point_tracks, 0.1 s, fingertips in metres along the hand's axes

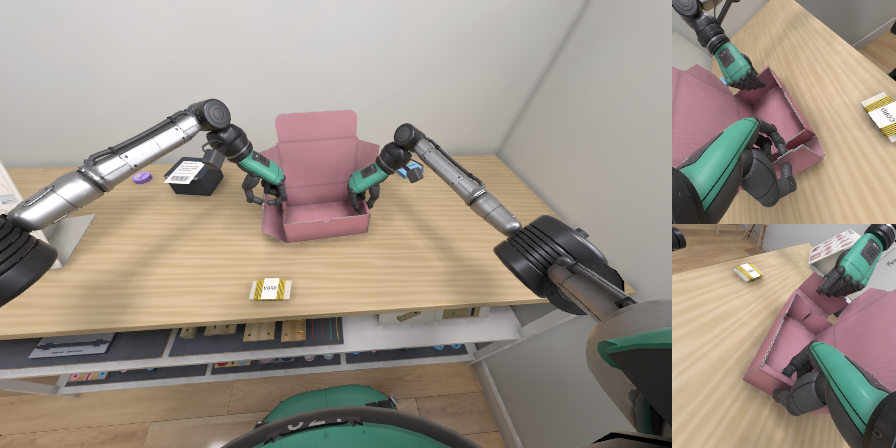R 72 -42 638, 3 67 75, -99 10 -6, 0, tips 15 33 124, 17 51 123, 7 45 62, -10 43 56, -22 42 51. L -173 -49 562, -23 69 69, -95 -2 -30, 5, tips 18 -30 107, 21 -54 108, 6 -47 65, -9 -42 56, -22 -42 51. Base. Head -8 43. Camera 488, 1 -67 -74
0: (363.2, 173.2, 0.548)
1: (363.8, 207.9, 0.638)
2: (356.9, 208.6, 0.637)
3 thumb: (0.015, 0.033, 0.124)
4 index: (0.017, 0.051, 0.123)
5 middle: (0.007, 0.045, 0.062)
6 ring: (-0.010, 0.043, 0.056)
7 little: (-0.022, 0.042, 0.051)
10: (266.9, 161.4, 0.480)
11: (260.6, 203.1, 0.558)
12: (271.0, 203.6, 0.566)
13 thumb: (0.018, -0.030, 0.107)
14 index: (0.021, -0.054, 0.108)
15 middle: (0.006, -0.047, 0.065)
16 ring: (-0.009, -0.042, 0.056)
17 little: (-0.022, -0.042, 0.051)
base: (0.000, 0.000, 0.000)
head: (-0.146, 0.754)

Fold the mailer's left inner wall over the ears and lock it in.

0: (362.6, 176.6, 0.558)
1: (363.3, 210.6, 0.647)
2: (356.5, 211.3, 0.646)
3 thumb: (0.019, 0.065, 0.110)
4 index: (0.022, 0.029, 0.111)
5 middle: (0.007, 0.045, 0.063)
10: (242.1, 161.7, 0.472)
11: (246.3, 204.8, 0.556)
12: (261.3, 203.4, 0.563)
13 thumb: (0.017, -0.021, 0.106)
14 index: (0.019, -0.067, 0.108)
15 middle: (0.006, -0.045, 0.069)
16 ring: (-0.010, -0.041, 0.058)
17 little: (-0.022, -0.040, 0.055)
head: (-0.144, 0.753)
